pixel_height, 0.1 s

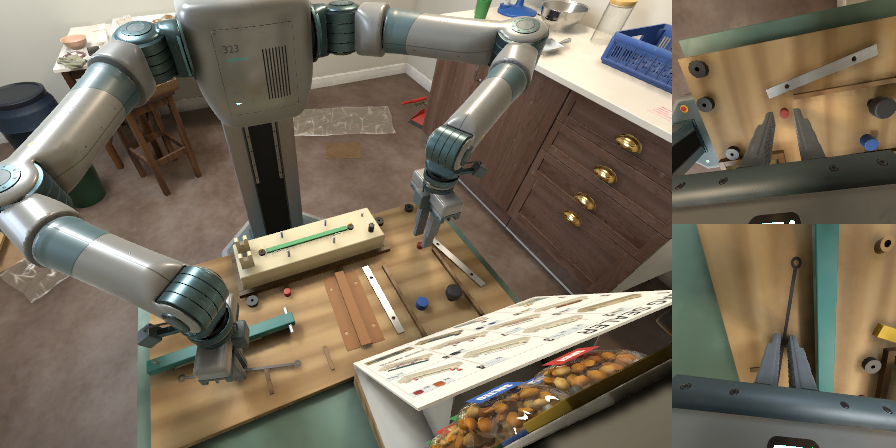R -183 658 233, 3 100 0, -12 0 99, 12. L 215 630 541, 0 100 0, 34 0 -94, 30. Base. Camera 688, 0 73 68, 100 0 0

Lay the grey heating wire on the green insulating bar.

R239368028500500500499 L422236058 B500500500
